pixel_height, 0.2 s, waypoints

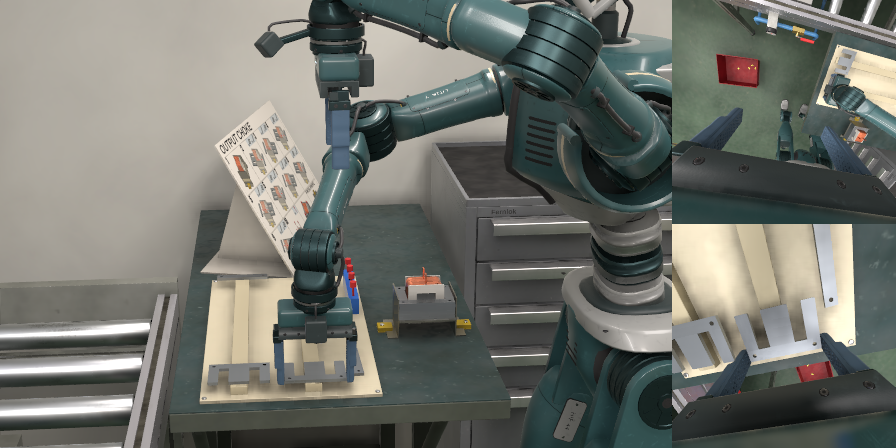R -40 762 1569, -1 100 7, 100 0 6, 96. L -2 346 1354, 0 100 0, -7 0 100, 110. Base. Camera 788, 0 31 95, 100 1 0

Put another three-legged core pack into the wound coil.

R319363040500500500490 L336146442 B500500500
